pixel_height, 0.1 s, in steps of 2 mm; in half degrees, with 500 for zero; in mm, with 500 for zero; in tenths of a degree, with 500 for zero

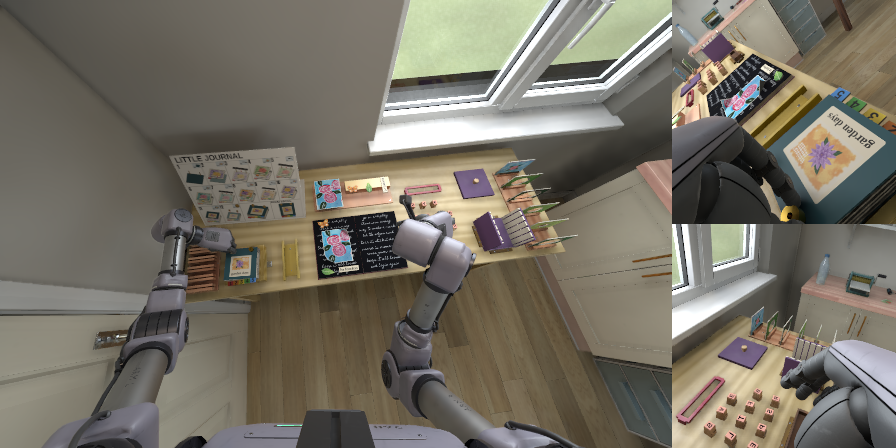R 234 571 237, -7 90 42, 98 0 17, 96, tips 15 -12 123, 26 105 124, 5 106 125, -16 106 122, -40 102 103. L -405 835 222, 0 100 1, -100 0 1, 3, tips 16 -34 124, 21 -58 126, 5 -45 63, -12 -43 56, -28 -40 51. Base. Camera 1722, 0 93 37, 100 0 0

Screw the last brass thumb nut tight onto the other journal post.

R420220576500500500500 L230250444499541500497t504481493i499518492m500500500r500501500l500500500 B500500500
